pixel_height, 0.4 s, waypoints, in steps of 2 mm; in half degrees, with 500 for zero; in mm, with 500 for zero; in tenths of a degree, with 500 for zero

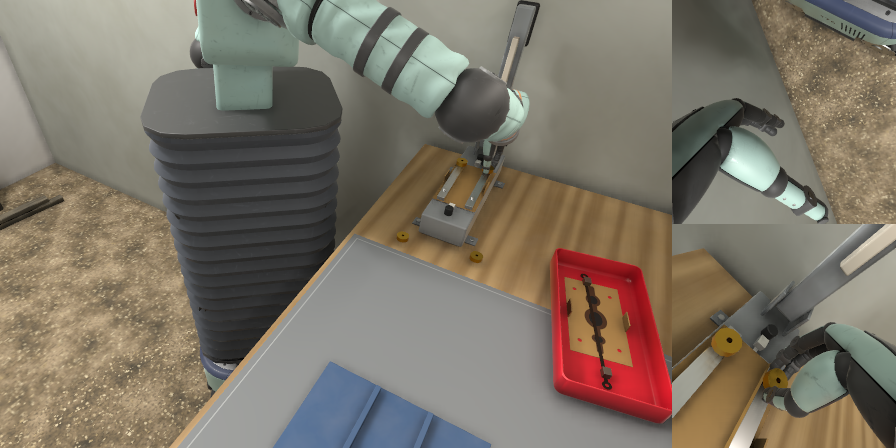R 358 526 845, -1 100 -1, 54 1 84, 17, tips 12 25 104, 20 54 105, 5 54 105. L -320 866 1253, -72 67 18, -69 -71 -12, 81, tips 13 10 103, 18 -89 104, 3 -89 105. Base. Camera 1366, 2 64 77, 100 -3 0

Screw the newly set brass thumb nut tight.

R487166420500601498486t503511497i499494498m500492497 L232181250500500500500 B500500500
